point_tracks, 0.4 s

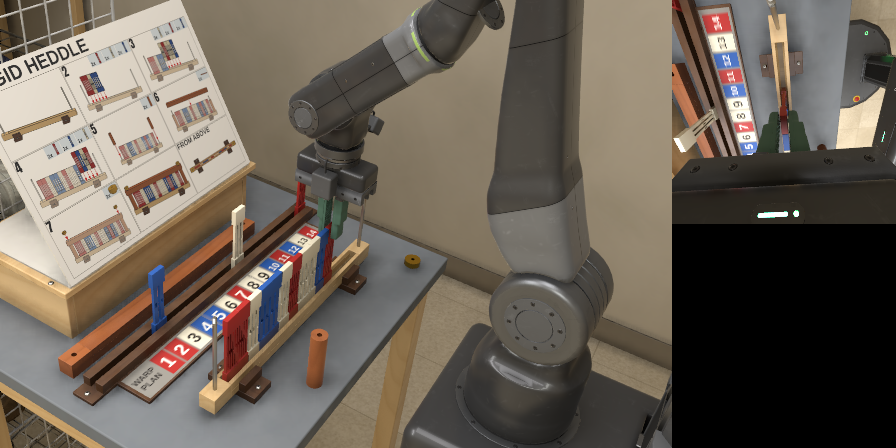R -8 5 1139, -9 81 58, 86 36 -37, 11. Base. Camera 801, 9 -81 -58
0: (337.0, 158.0, 1.070)
1: (321.1, 222.7, 1.144)
2: (338.6, 230.1, 1.133)
base: (0.000, 0.000, 0.000)

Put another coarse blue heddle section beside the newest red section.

0: (327.3, 139.2, 1.043)
1: (308.3, 205.4, 1.119)
2: (332.5, 215.4, 1.104)
